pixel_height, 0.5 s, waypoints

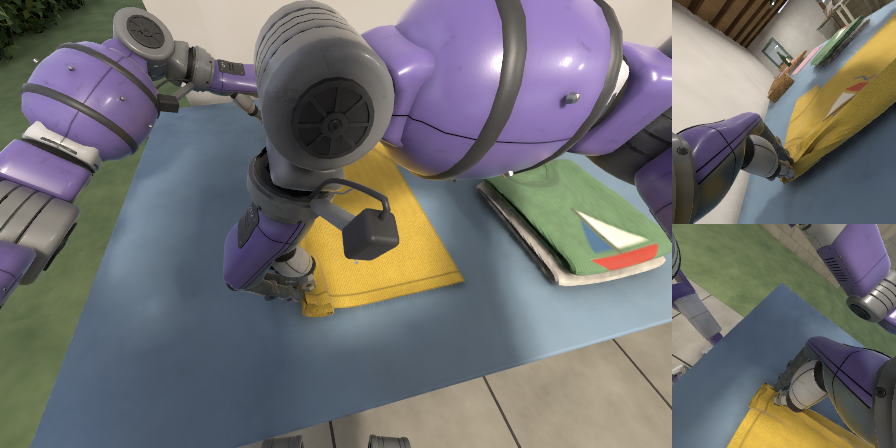R -46 284 126, 29 95 7, -93 30 -21, 0, tips 14 35 125, 21 49 125, 2 51 126, -12 48 122. L -129 284 491, 24 93 28, -93 31 -21, 0, tips 16 -38 126, 22 -53 126, 5 -51 127, -12 -47 122. Base. Head 0 52. Camera 326, 0 79 62, 100 0 0

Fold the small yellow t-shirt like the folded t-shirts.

R281297024501500496500t505538481i497480489m502489494r500500500 L264129025499501495500t504458479i497525488m500513493 B500500500
